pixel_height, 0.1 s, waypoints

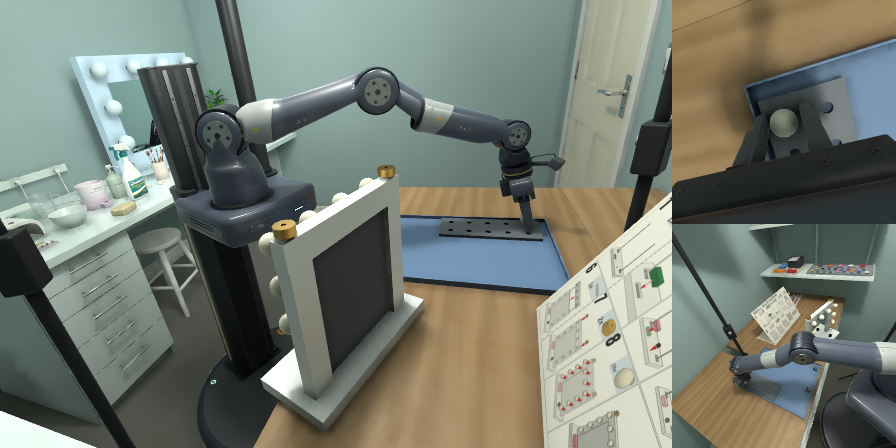R 444 424 809, 24 97 -9, -34 0 -94, 38. Base. Camera 454, -5 43 90, 99 12 0

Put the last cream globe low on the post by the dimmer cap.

R526217030500500500462 B500500500
